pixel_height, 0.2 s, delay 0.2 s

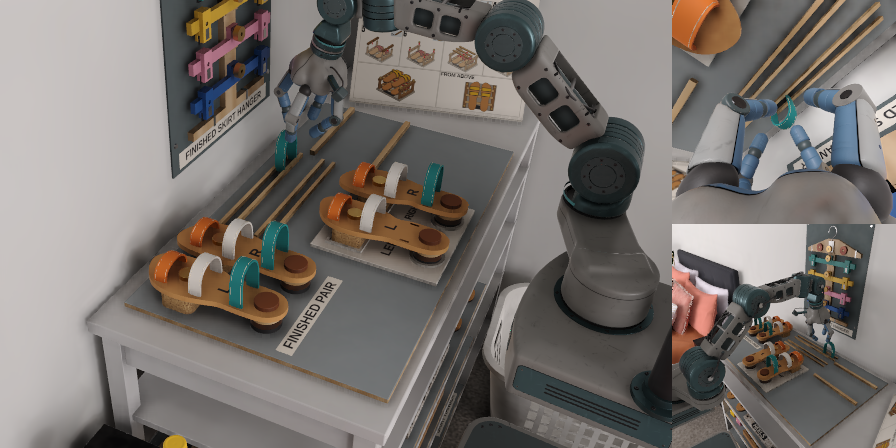R -17 742 1338, -22 97 9, -89 -24 39, 33, tips 0 -26 158, 48 0 158, 0 26 157, -48 0 158. Base. Camera 876, 4 59 81, 100 -6 0

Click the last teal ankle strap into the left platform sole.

R287122110501499502501t500500500i500500500m500500500r500500500 B500500500
